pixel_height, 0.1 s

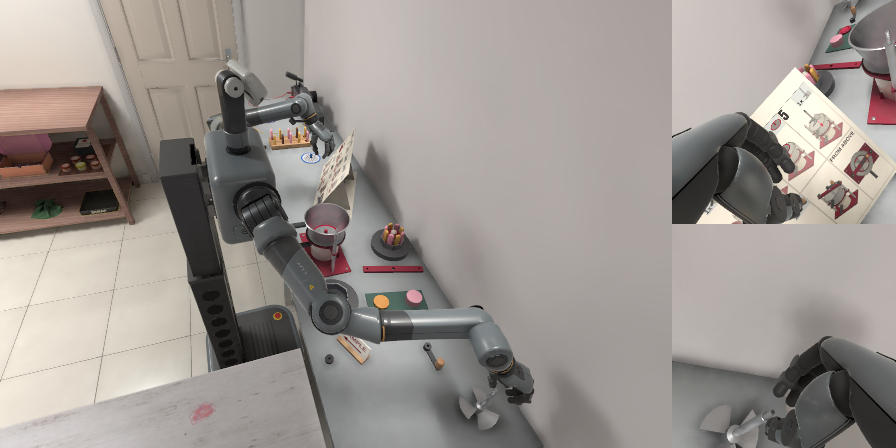R 493 845 338, 0 100 0, 98 0 -20, 22, tips 17 28 123, 25 66 124, 6 66 124, -14 66 121. L -3 777 1275, 0 100 -1, -91 0 42, 22, tips 17 -28 123, 25 -66 125, 6 -66 124, -14 -66 121. Base. Camera 1023, 6 68 73, 100 -8 0

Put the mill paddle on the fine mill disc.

R498387163t500500500i500500500r500500500 L320153246t500500500i500500500m500499500r500500500 B500500500
